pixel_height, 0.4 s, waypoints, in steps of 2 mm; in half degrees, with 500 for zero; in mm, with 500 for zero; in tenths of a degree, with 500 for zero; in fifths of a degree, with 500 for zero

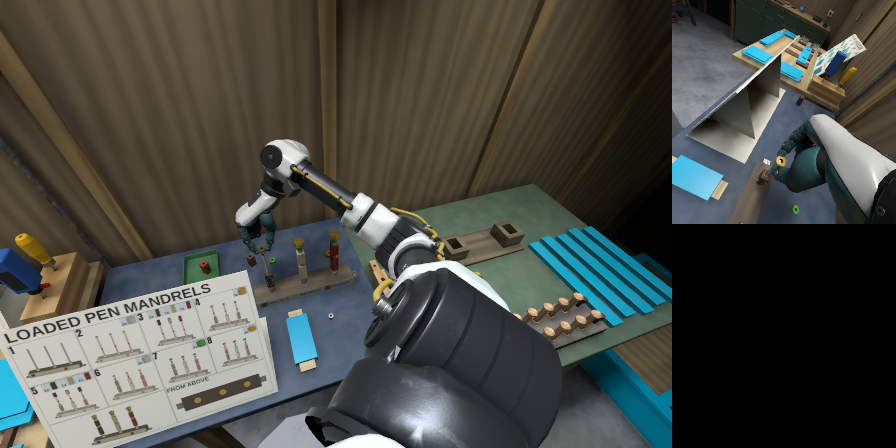R -177 541 462, 8 97 -24, -95 0 -31, 4, tips 15 32 124, 16 58 126, 6 44 67, -10 41 59, -21 41 54. Base. Head -58 45. Camera 1552, 0 71 71, 100 0 0

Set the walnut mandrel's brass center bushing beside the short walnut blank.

R259242513500500500496t500506499i501491497m500500499r500500500l500500501 B500500500
